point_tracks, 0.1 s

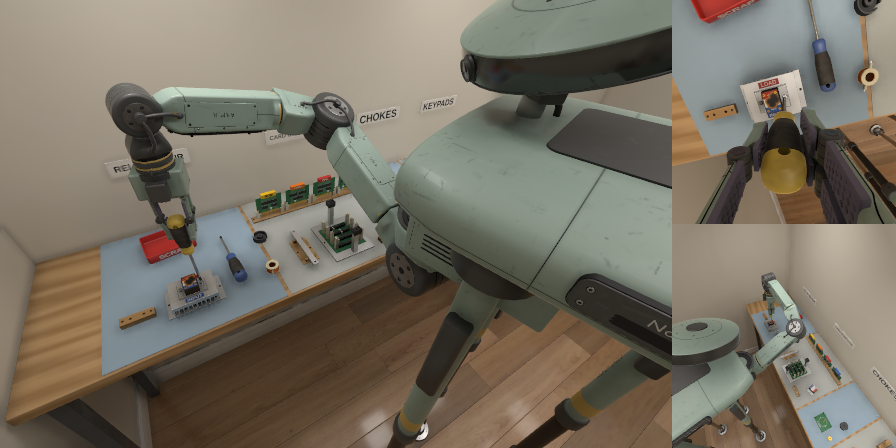R -322 10 641, -3 77 64, 96 -15 22, 31. Base. Camera 637, 3 -77 -64
0: (160.3, 178.2, 0.564)
1: (166.4, 229.8, 0.635)
2: (192.6, 226.1, 0.646)
base: (0.000, 0.000, 0.000)

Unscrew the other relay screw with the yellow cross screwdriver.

0: (160.3, 178.3, 0.564)
1: (175.2, 227.3, 0.642)
2: (184.1, 228.7, 0.639)
